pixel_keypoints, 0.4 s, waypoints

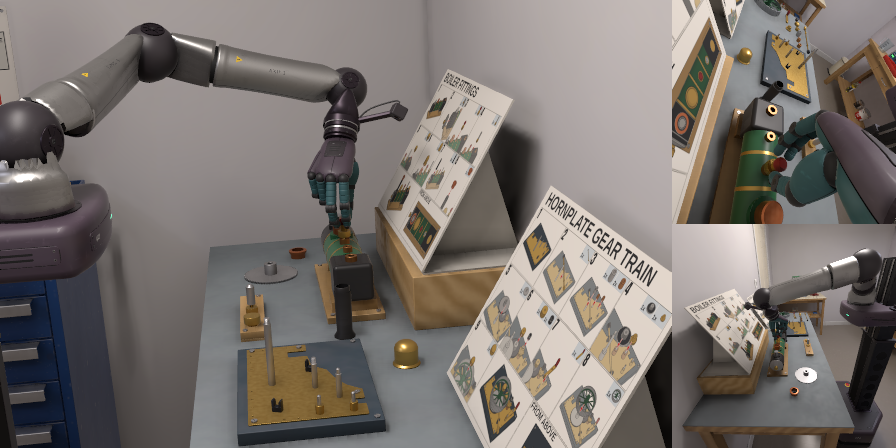R 15 -11 1659, 6 96 29, -27 29 -92, 20, tips 16 31 124, 24 65 125, 6 67 125, -10 43 56, -22 42 51. Base. Camera 584, -6 -96 -27

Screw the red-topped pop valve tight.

R502387500497485497516491501t500497501i500501500m501499500r501496507l501497507 B500500500
